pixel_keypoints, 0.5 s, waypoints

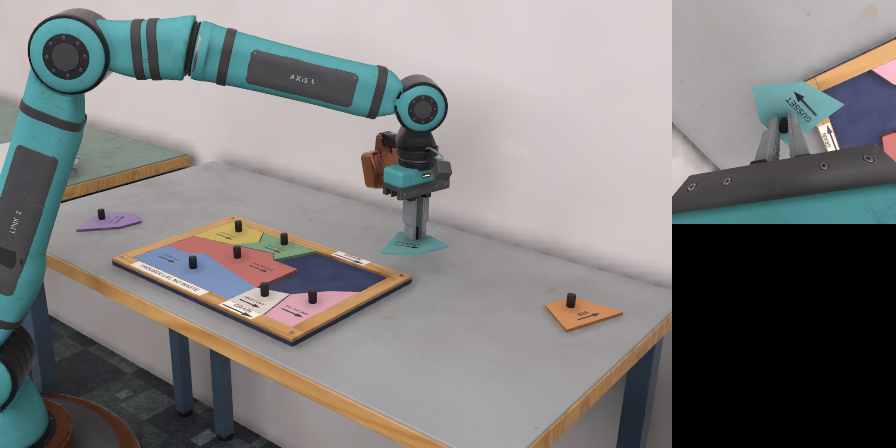R 137 12 1395, 1 93 36, -81 22 -55, 13. Camera 586, 0 -93 -36

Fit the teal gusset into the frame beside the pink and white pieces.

R488430467495530465485532472
